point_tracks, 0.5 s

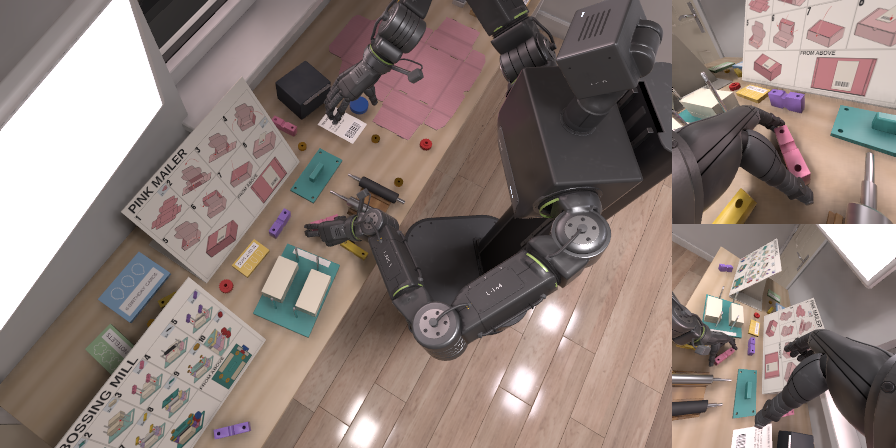R 40 -245 1024, -2 38 92, -88 43 -20, 81, tips 13 -10 103, 18 89 104, 3 90 105, -11 90 102, -24 88 86. L -27 -1 1253, -19 -13 97, 94 -30 15, 81, tips 12 11 103, 20 -90 104, 5 -89 106, -8 -34 55, -18 -33 50. Base. Camera 1178, 2 -38 -92
0: (356.9, 71.6, 0.913)
1: (373.7, 100.6, 1.034)
2: (332.8, 118.2, 1.014)
3: (0.013, -0.010, 0.103)
4: (0.018, 0.089, 0.104)
5: (0.003, 0.090, 0.105)
6: (-0.011, 0.090, 0.102)
7: (-0.024, 0.088, 0.086)
10: (333.2, 229.0, 1.136)
11: (342.6, 217.0, 1.260)
12: (306.5, 228.4, 1.246)
13: (0.012, 0.011, 0.103)
14: (0.020, -0.090, 0.104)
15: (0.005, -0.089, 0.106)
16: (-0.008, -0.034, 0.055)
17: (-0.018, -0.033, 0.050)
base: (0.000, 0.000, 0.000)

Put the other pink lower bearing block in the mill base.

0: (356.9, 71.5, 0.913)
1: (373.6, 100.5, 1.034)
2: (332.8, 118.2, 1.014)
10: (333.2, 229.1, 1.137)
11: (341.3, 217.5, 1.260)
12: (307.8, 228.0, 1.246)
13: (0.013, 0.004, 0.104)
14: (0.020, -0.084, 0.105)
15: (0.005, -0.084, 0.105)
16: (-0.009, -0.033, 0.055)
17: (-0.017, -0.033, 0.050)
